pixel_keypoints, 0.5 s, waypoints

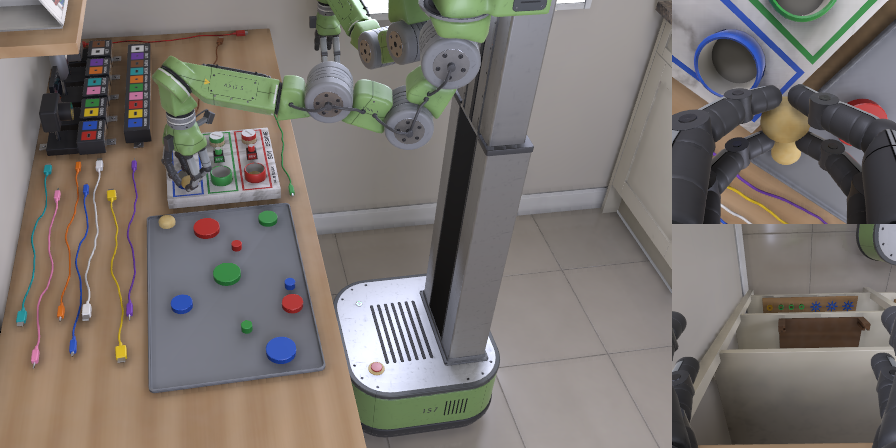R -27 -489 2311, -3 75 66, 17 65 -74, 126, tips 18 -74 147, 18 74 147, -18 74 147, -18 -74 147. L -325 -99 1731, -2 75 66, 79 41 -45, 3, tips 19 10 145, 18 -9 145, -18 -14 146, -18 17 146. Base. Camera 1157, 3 -75 -66

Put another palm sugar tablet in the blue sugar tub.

L344348524353417524348412523t499496499i500508496m500513495r500487495
